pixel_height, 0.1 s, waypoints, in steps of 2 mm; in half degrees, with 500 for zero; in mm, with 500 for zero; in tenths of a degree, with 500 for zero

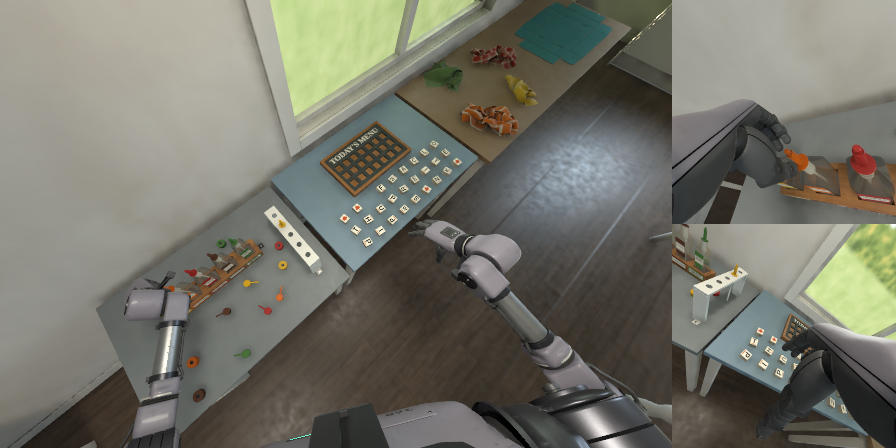R 285 697 197, 0 100 0, -60 0 80, 96, tips 15 -12 123, 26 105 124, 5 106 125, -16 106 122, -40 102 103. L -586 794 74, -6 100 4, 95 7 -32, 26, tips 15 -28 124, 23 -71 125, 5 -67 125, -12 -42 61, -27 -39 54. Base. Camera 1789, 0 93 36, 100 0 0

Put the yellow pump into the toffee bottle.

R425245546500500500500t500500500i500500500r500500500 L165277523499527499506t500504499i500501500m500497500r500501505l500501505 B500499500
